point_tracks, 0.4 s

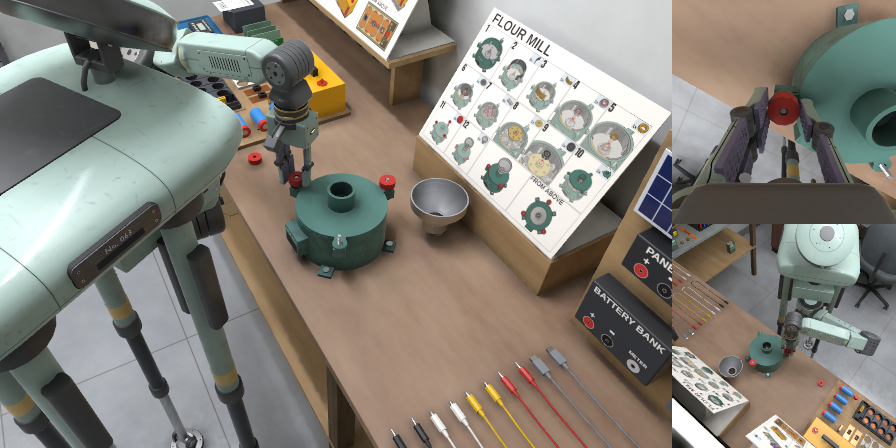R -80 -101 1114, 1 70 72, 89 32 -32, 32. Base. Camera 1651, 0 -70 -71
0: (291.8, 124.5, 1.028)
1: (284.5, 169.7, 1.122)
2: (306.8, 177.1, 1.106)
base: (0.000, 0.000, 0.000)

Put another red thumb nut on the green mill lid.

0: (291.6, 125.6, 1.029)
1: (295.2, 171.3, 1.122)
2: (295.9, 177.7, 1.108)
